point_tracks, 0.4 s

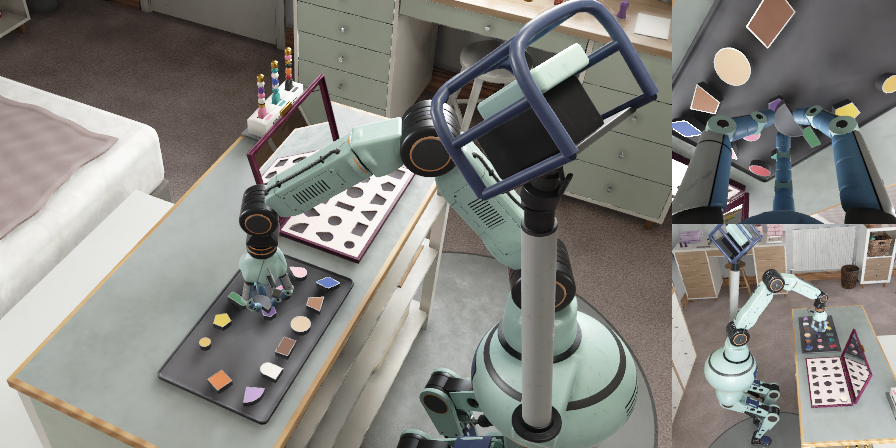R -149 157 1591, -3 73 69, -99 -14 10, 23, tips 0 -19 145, 18 10 146, -17 9 145. Base. Camera 1272, 2 -72 -69
0: (261.6, 258.5, 1.508)
1: (273.5, 299.9, 1.588)
2: (253.6, 296.9, 1.593)
3: (0.000, -0.019, 0.145)
4: (0.018, 0.010, 0.146)
5: (-0.017, 0.009, 0.145)
base: (0.000, 0.000, 0.000)

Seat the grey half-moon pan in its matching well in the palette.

0: (282.3, 220.2, 1.586)
1: (289.5, 260.3, 1.669)
2: (276.8, 259.2, 1.670)
3: (0.000, -0.013, 0.143)
4: (0.007, 0.004, 0.141)
5: (-0.007, 0.004, 0.141)
